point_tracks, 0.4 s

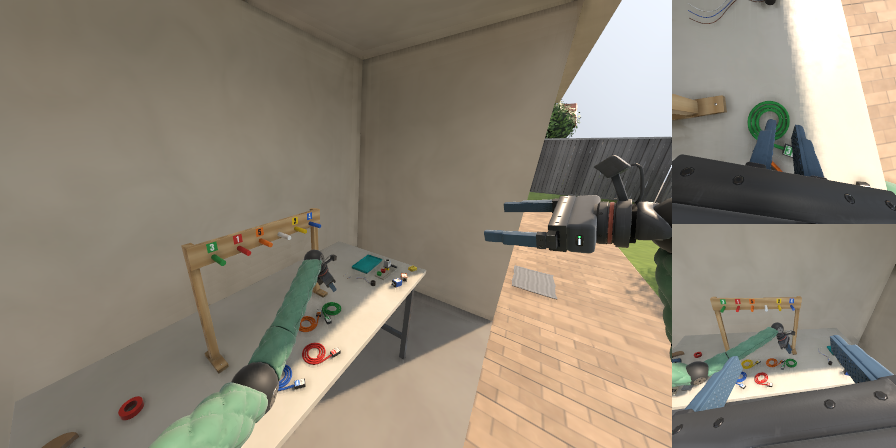R 325 -7 437, -62 -4 78, 70 -47 53, 110. L -17 307 1089, 37 73 57, 49 37 -79, 21. Camera 1615, 0 -94 -33
0: (595.9, 221.8, 0.344)
1: (490.7, 236.2, 0.402)
2: (511.0, 205.2, 0.472)
10: (321.4, 271.1, 1.021)
11: (333.4, 288.7, 1.073)
12: (329.5, 283.8, 1.105)

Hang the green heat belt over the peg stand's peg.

0: (596.6, 221.7, 0.342)
1: (491.0, 236.2, 0.401)
2: (511.4, 205.0, 0.471)
10: (320.9, 271.6, 1.025)
11: (332.7, 288.9, 1.079)
12: (328.9, 284.1, 1.110)
